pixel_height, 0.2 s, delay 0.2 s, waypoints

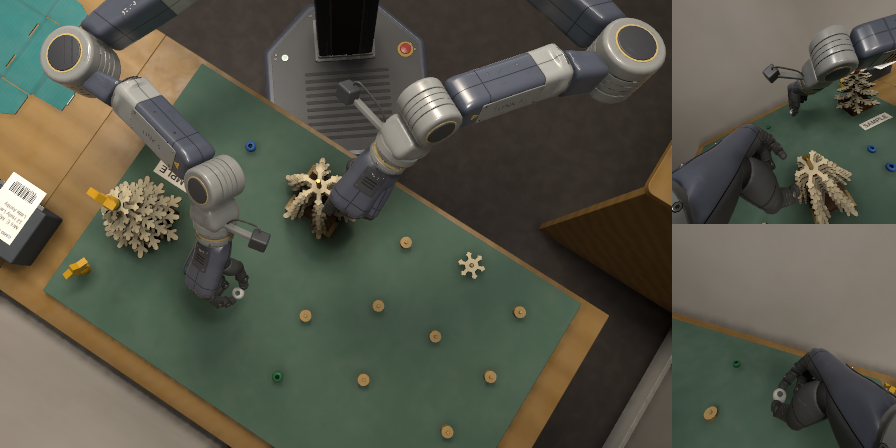R -174 1046 9, 31 90 -30, -61 -5 -79, 8, tips 15 30 124, 15 62 126, 7 44 69, -10 41 61, -22 40 55. L 2 955 169, -23 97 9, 52 4 85, 25, tips 15 -19 124, 15 -74 126, 6 -44 74, -10 -40 66, -21 -39 60. Base. Camera 1173, 0 99 12, 100 0 0

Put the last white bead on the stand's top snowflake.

R271228207501481499492t500505499i501495498m500500501r500500500l500500500 L409225168494487490501t500500500i500500500m500500500r500500500l500500500 B500500500
